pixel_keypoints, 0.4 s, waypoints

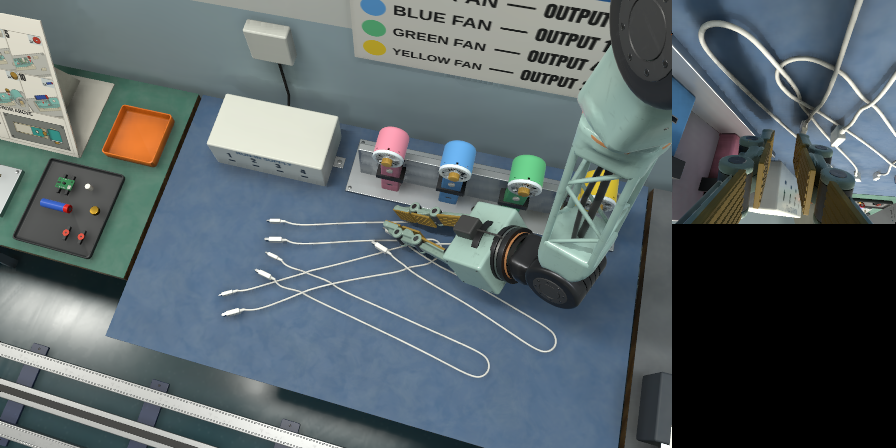R 125 -4 1077, -61 -20 77, -57 79 -24, 24. Base. Camera 1060, -9 -34 -94

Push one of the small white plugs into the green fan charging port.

R612517501570482501558509502 B500500500
